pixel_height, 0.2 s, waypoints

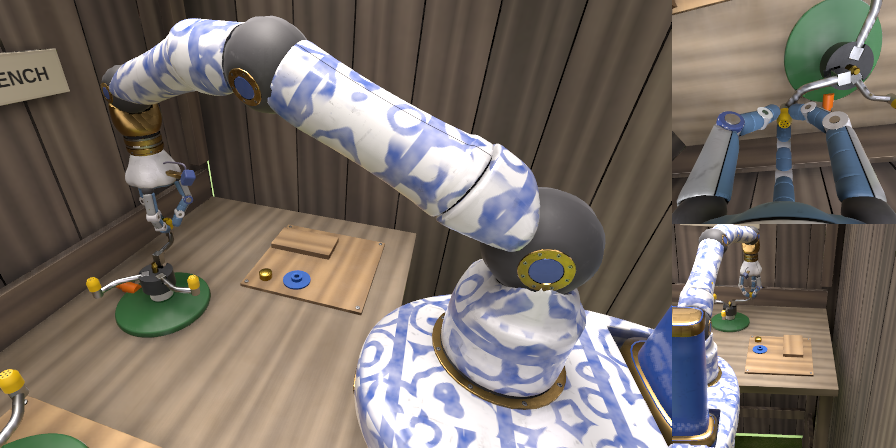R -323 375 607, 3 100 1, -84 3 -55, 13, tips 0 -14 146, 13 7 146, -12 7 146. Base. Camera 506, 2 52 85, 100 -3 0

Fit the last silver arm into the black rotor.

R166222129502499498488t500507497i491494495m509495495 B500500500
